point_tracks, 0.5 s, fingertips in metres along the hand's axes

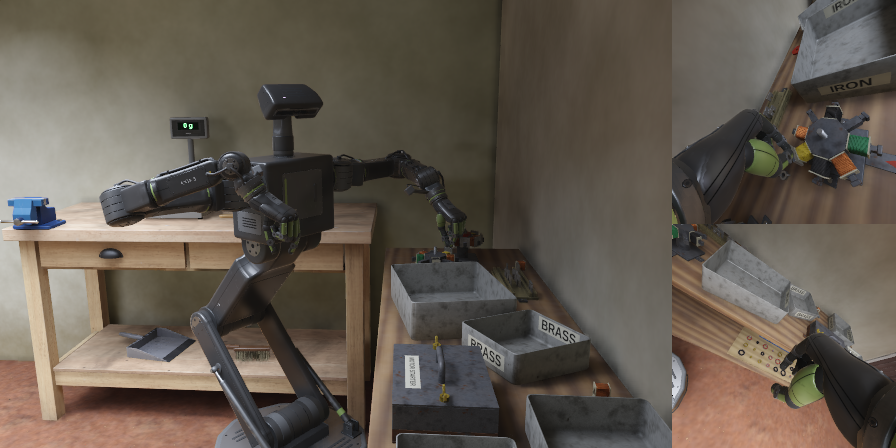R -125 57 1392, 1 98 22, 98 4 -21, 13, tips 15 27 124, 15 67 126, 7 43 74, -10 40 66, -21 39 60. L 353 61 1838, 4 98 19, -63 -12 77, 0, tips 17 -43 122, 17 -53 124, 7 -44 68, -10 -40 61, -21 -40 55. Base. Camera 562, -2 -98 -21
0: (280.1, 197.2, 1.365)
1: (275.0, 247.1, 1.395)
2: (288.5, 247.7, 1.388)
3 thumb: (0.015, 0.027, 0.124)
4 index: (0.015, 0.067, 0.126)
5 middle: (0.007, 0.043, 0.074)
6 ring: (-0.010, 0.040, 0.066)
7 little: (-0.021, 0.039, 0.060)
10: (448.5, 204.5, 1.816)
11: (446.1, 242.1, 1.846)
12: (451.1, 243.1, 1.831)
13 thumb: (0.017, -0.043, 0.122)
14 index: (0.017, -0.053, 0.124)
15 middle: (0.007, -0.044, 0.068)
16 ring: (-0.010, -0.040, 0.061)
17 little: (-0.021, -0.040, 0.055)
base: (0.000, 0.000, 0.000)

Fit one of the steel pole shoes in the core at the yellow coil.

0: (280.6, 197.2, 1.365)
1: (275.5, 247.1, 1.395)
2: (288.9, 247.8, 1.388)
4 index: (0.016, 0.067, 0.126)
7 little: (-0.022, 0.039, 0.060)
10: (448.2, 211.5, 1.824)
11: (445.4, 248.7, 1.855)
12: (450.4, 249.8, 1.840)
13 thumb: (0.016, -0.046, 0.122)
14 index: (0.018, -0.048, 0.122)
15 middle: (0.007, -0.045, 0.063)
16 ring: (-0.010, -0.041, 0.057)
17 little: (-0.021, -0.042, 0.051)
